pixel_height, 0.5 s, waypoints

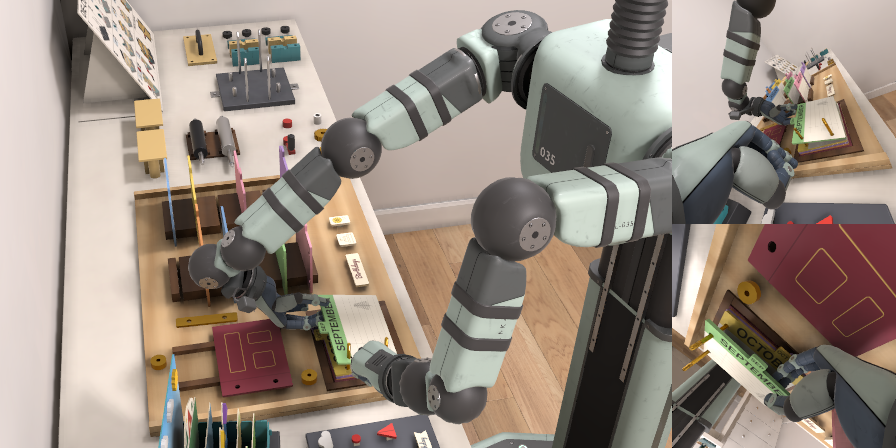R -17 1021 1117, 100 2 10, -3 100 9, 14, tips 12 26 104, 20 52 105, 6 53 105, -9 34 53. L 70 986 930, 5 92 38, 68 25 -69, 0, tips 18 -37 68, 14 -41 105, 5 -36 63, -8 -34 56. Base. Camera 1087, 0 60 80, 100 -1 0

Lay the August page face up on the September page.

R305274102493499537503t500498500i500503500m500502500r501499501 L379376101500500500500t501500500i499500500m500500500r500500499 B500500500
